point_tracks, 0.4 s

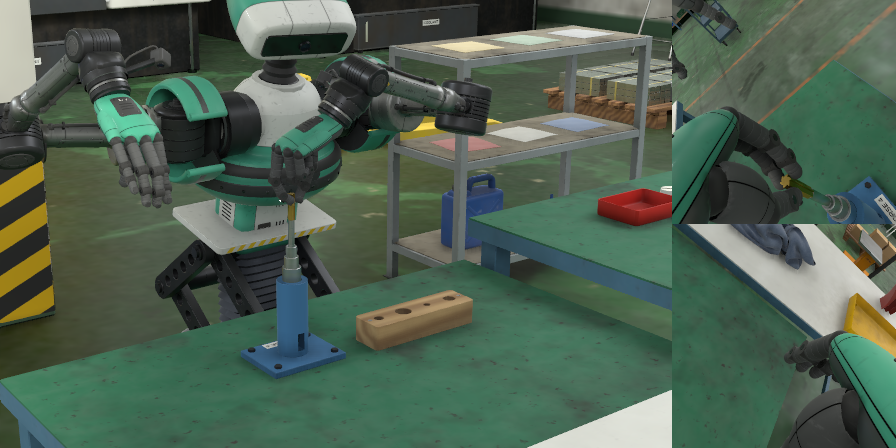R -279 -52 1623, 0 95 30, 61 24 -76, 96, tips 15 -12 123, 21 106 124, 4 106 125, -13 107 122, -28 104 102. L -69 -46 1796, -7 95 29, 88 -7 47, 4, tips 15 -37 124, 24 -57 125, 6 -56 125, -10 -43 56, -22 -42 51. Camera 1534, 0 -95 -30
0: (137.9, 105.2, 1.587)
1: (123.8, 178.6, 1.667)
2: (162.1, 195.5, 1.579)
3: (0.015, -0.012, 0.123)
4: (0.021, 0.106, 0.124)
5: (0.004, 0.106, 0.125)
6: (-0.013, 0.107, 0.122)
7: (-0.028, 0.104, 0.102)
10: (296.7, 120.6, 1.761)
11: (298.7, 193.6, 1.801)
12: (285.1, 194.5, 1.790)
13: (0.015, -0.037, 0.124)
14: (0.024, -0.057, 0.125)
15: (0.006, -0.056, 0.125)
16: (-0.010, -0.043, 0.056)
17: (-0.022, -0.042, 0.051)

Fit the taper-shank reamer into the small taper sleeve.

0: (138.0, 105.2, 1.587)
1: (123.9, 178.6, 1.666)
2: (162.2, 195.5, 1.578)
10: (296.7, 120.9, 1.761)
11: (302.8, 193.6, 1.805)
12: (280.8, 195.1, 1.786)
13: (0.015, -0.027, 0.125)
14: (0.024, -0.066, 0.125)
15: (0.006, -0.066, 0.125)
16: (-0.010, -0.042, 0.057)
17: (-0.021, -0.041, 0.052)
